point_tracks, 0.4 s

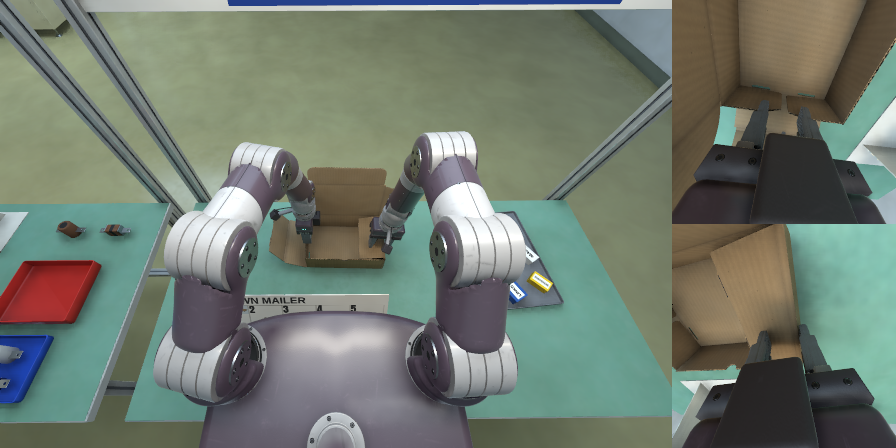R 141 64 907, -12 51 85, 99 8 9, 42. L -95 33 926, -1 54 84, -2 84 -54, 42. Base. Head 0 58. Camera 888, 0 -53 -85
0: (388.1, 223.8, 0.805)
1: (368.5, 241.6, 0.904)
2: (386.8, 243.1, 0.910)
10: (303.6, 212.3, 0.825)
11: (306.1, 240.8, 0.909)
12: (307.6, 224.9, 0.943)
base: (0.000, 0.000, 0.000)
head: (0.001, 1.013)

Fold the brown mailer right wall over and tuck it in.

0: (387.9, 224.8, 0.811)
1: (368.6, 242.5, 0.910)
2: (386.3, 243.9, 0.916)
10: (303.5, 213.9, 0.833)
11: (306.1, 242.4, 0.916)
12: (307.6, 226.1, 0.951)
head: (0.001, 1.011)
